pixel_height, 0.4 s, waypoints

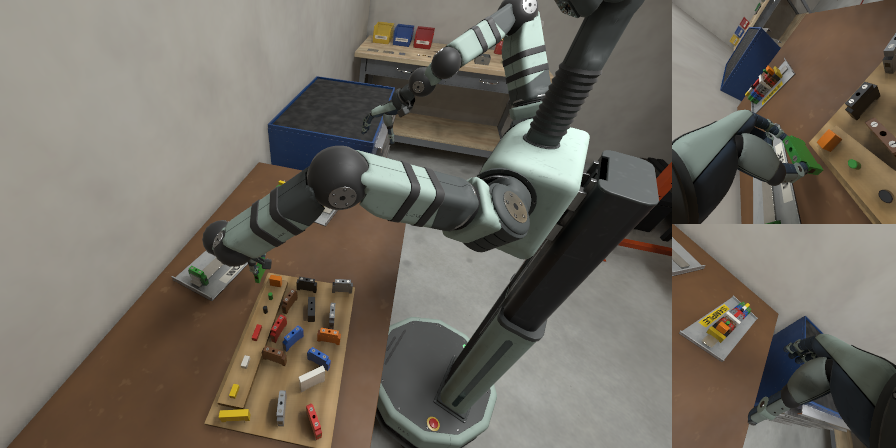R 151 440 888, 0 100 0, -82 0 58, 81, tips 13 -10 103, 18 89 104, 3 89 105, -11 90 102. L -161 609 509, 1 100 -1, -20 -1 -98, 24, tips 13 -14 104, 13 -63 105, 5 -38 52, -8 -36 47. Base. Camera 718, 3 68 74, 100 -5 0

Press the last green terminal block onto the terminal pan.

R377135278 L238261098500449501485t501485498i501514497m500500500r500500500 B500500500
